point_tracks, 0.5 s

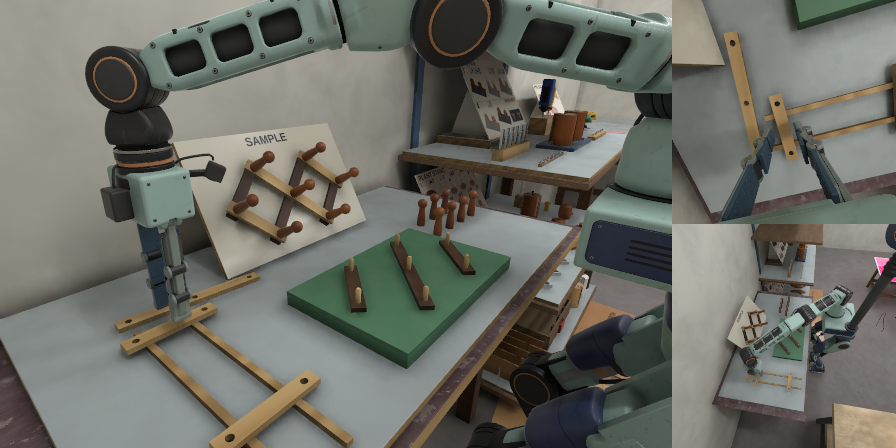R -226 102 530, 0 93 36, 75 23 -62, 36. Base. Camera 1073, 0 -93 -36
0: (154.6, 214.8, 0.487)
1: (159.7, 290.6, 0.547)
2: (179.9, 305.1, 0.513)
base: (0.000, 0.000, 0.000)

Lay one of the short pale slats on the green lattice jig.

0: (154.2, 218.0, 0.489)
1: (158.8, 293.2, 0.549)
2: (178.9, 308.0, 0.514)
